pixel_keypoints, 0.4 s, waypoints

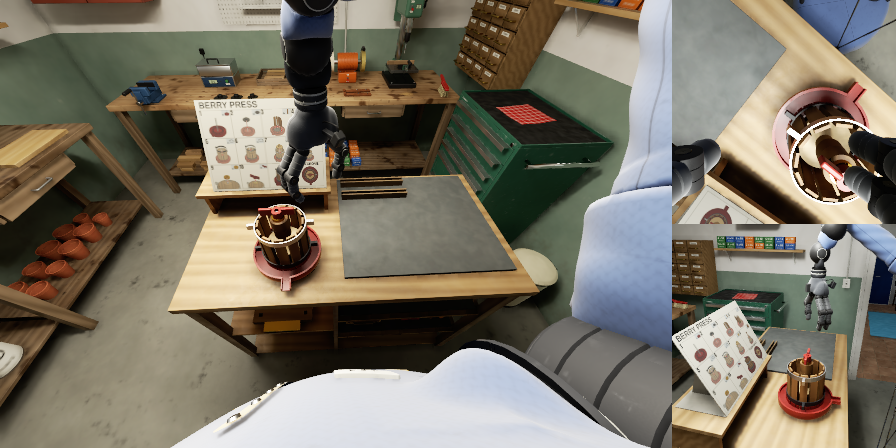R -45 -103 544, 0 64 77, -78 48 -40, 100, tips 0 -62 176, 15 60 178, -15 61 178. Base. Head -10 50. Camera 1544, 0 -64 -77

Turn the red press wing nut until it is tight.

done
